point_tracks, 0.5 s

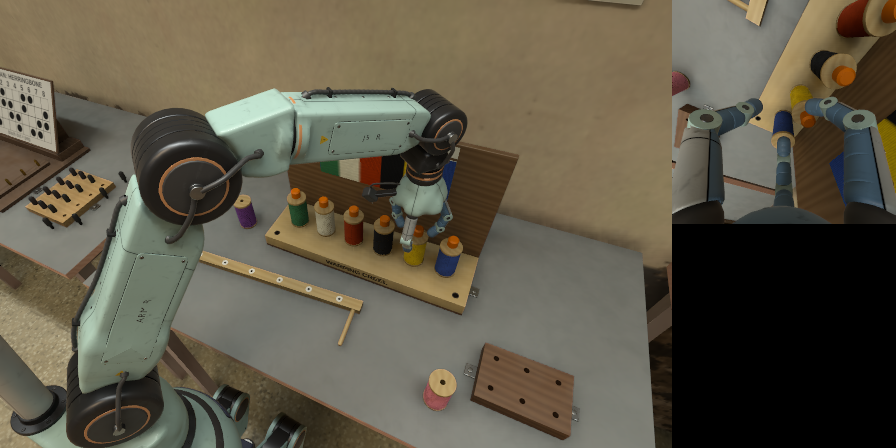R 153 17 744, 4 66 75, 42 -69 59, 55, tips 0 -35 147, 31 17 147, -31 17 147. Base. Camera 753, -4 -66 -75
0: (420.4, 186.7, 0.654)
1: (406.7, 245.2, 0.722)
2: (418.3, 218.5, 0.766)
3: (0.000, -0.035, 0.147)
4: (0.031, 0.017, 0.147)
5: (-0.031, 0.017, 0.147)
base: (0.000, 0.000, 0.000)

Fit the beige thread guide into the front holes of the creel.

0: (352.9, 198.8, 0.677)
1: (345.7, 254.6, 0.745)
2: (359.8, 228.0, 0.789)
3: (0.000, -0.035, 0.146)
4: (0.030, 0.017, 0.147)
5: (-0.030, 0.017, 0.147)
